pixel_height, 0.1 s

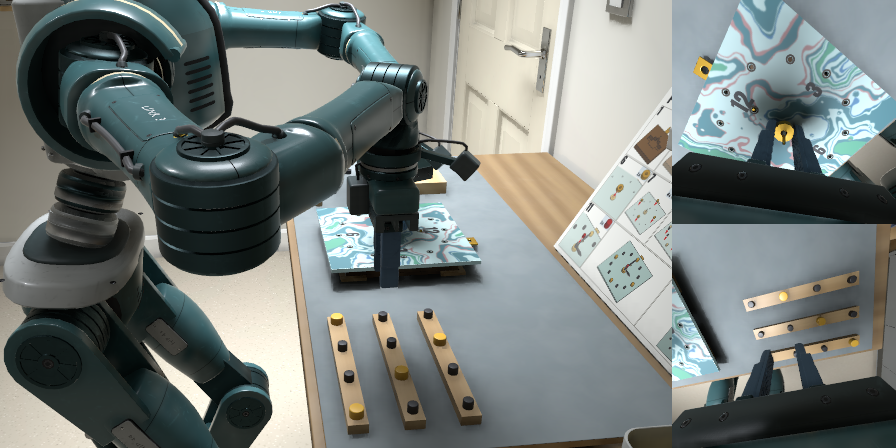R 59 378 707, 1 100 0, 11 0 -99, 31. L 89 441 976, 0 100 1, -88 1 -48, 23. Base. Camera 498, 0 41 91, 100 0 0

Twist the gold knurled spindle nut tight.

R385268121 L392223056500500499511 B500500500
